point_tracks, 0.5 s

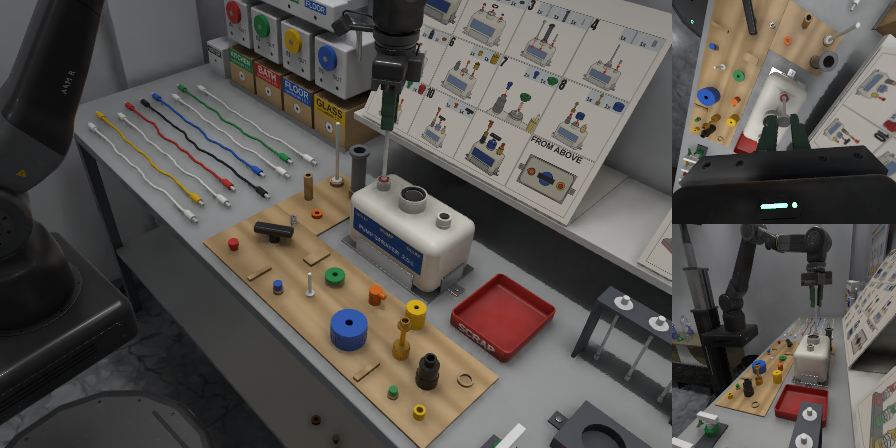R 88 -175 934, -1 77 64, 27 -61 74, 18. Base. Camera 1510, 1 -76 -65
0: (394.0, 47.8, 0.858)
1: (385.9, 123.2, 0.920)
2: (390.4, 112.5, 0.948)
base: (0.000, 0.000, 0.000)

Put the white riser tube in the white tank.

0: (391.8, 77.7, 0.889)
1: (384.3, 147.7, 0.954)
2: (388.0, 138.5, 0.978)
